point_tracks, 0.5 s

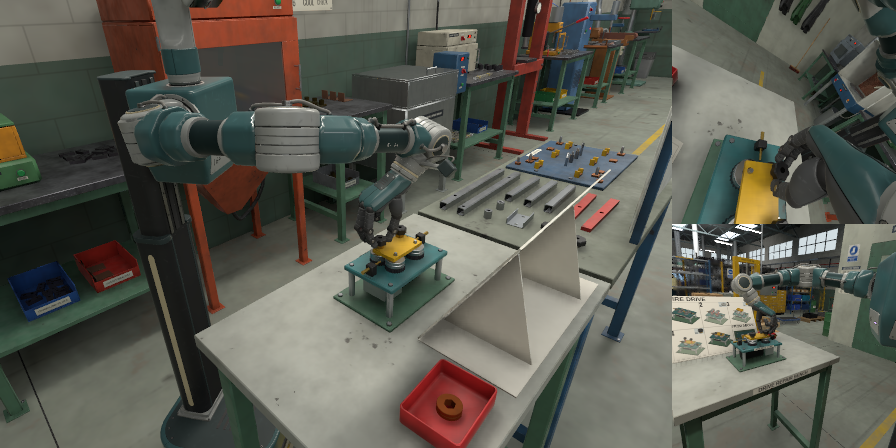R 92 30 857, 2 88 47, -93 19 -31, 22, tips 14 27 125, 24 64 126, 7 65 126, -9 40 66, -21 39 59. Base. Camera 566, -3 -89 -46
0: (380.8, 183.7, 0.801)
1: (388.1, 235.2, 0.863)
2: (369.8, 239.2, 0.850)
3: (0.014, 0.027, 0.125)
4: (0.024, 0.064, 0.126)
5: (0.007, 0.065, 0.126)
6: (-0.009, 0.040, 0.066)
7: (-0.021, 0.039, 0.059)
base: (0.000, 0.000, 0.000)

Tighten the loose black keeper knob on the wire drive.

0: (380.7, 183.8, 0.800)
1: (384.0, 239.2, 0.848)
2: (374.4, 235.3, 0.864)
3: (0.017, 0.048, 0.119)
4: (0.022, 0.056, 0.123)
5: (0.006, 0.057, 0.122)
6: (-0.009, 0.040, 0.061)
7: (-0.020, 0.041, 0.055)
